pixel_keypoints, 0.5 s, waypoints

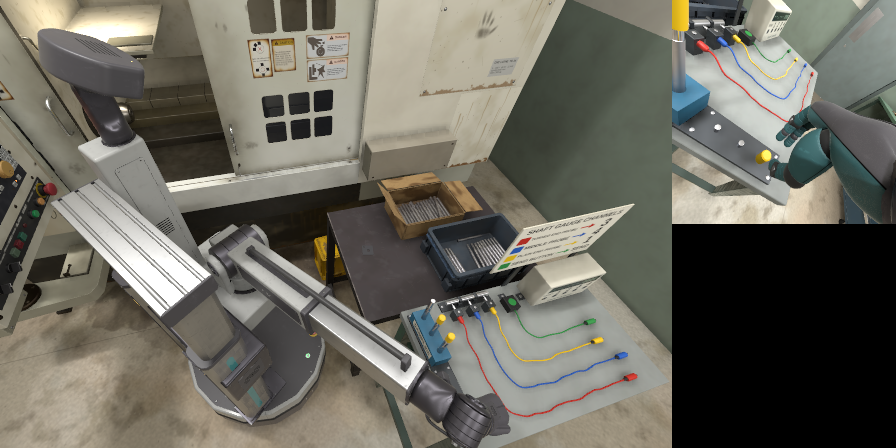R 335 457 767, -4 64 77, 96 -19 20, 29, tips 15 26 122, 24 69 123, 7 69 123, -9 31 78, -18 32 70. Base. Camera 1020, 3 -65 -76

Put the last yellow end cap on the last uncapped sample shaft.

R647766552618786544638776546t499500500i500499501m500501500r500500499l501500500 B500500500
